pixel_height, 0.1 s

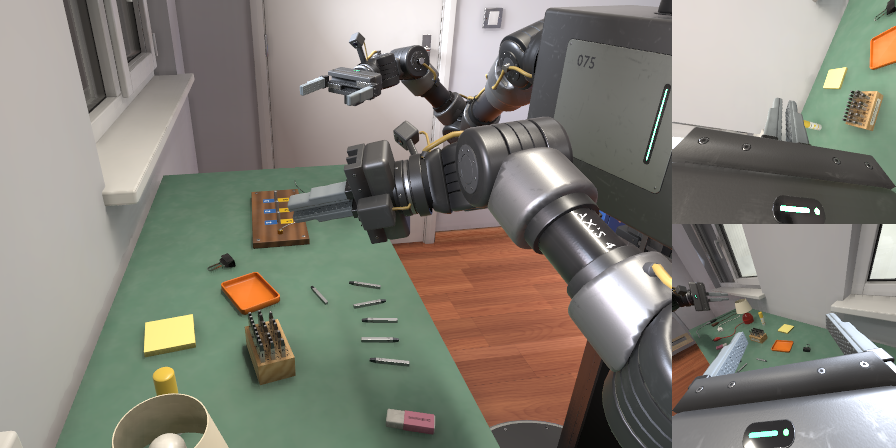R -18 230 1039, -60 7 -80, -80 -4 59, 110. L -43 257 548, -95 27 18, 31 93 20, 7. Camera 527, 0 45 89, 100 1 0

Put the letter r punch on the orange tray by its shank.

R327093298 L287230236532477490501
